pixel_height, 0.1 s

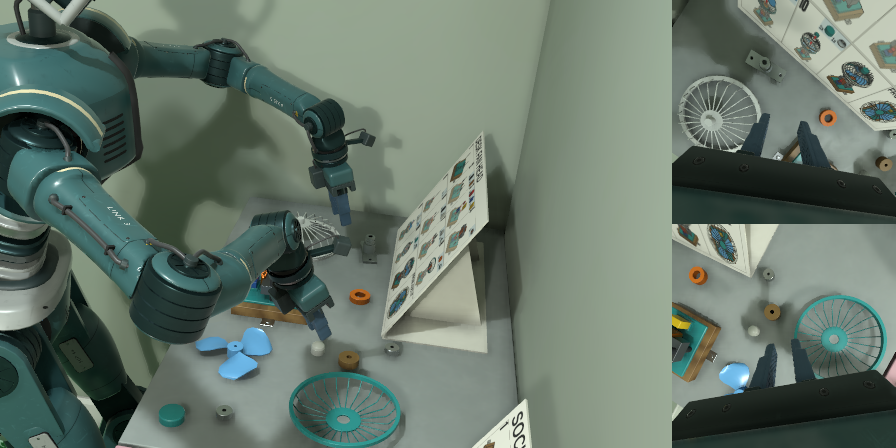R 33 768 1113, 36 91 22, 53 0 -85, 21. L 70 751 1483, 23 97 8, 32 0 -95, 40. Base. Camera 882, 4 46 89, 100 -8 0

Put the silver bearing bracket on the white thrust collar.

R317325114 L354215110500502502500 B500500500
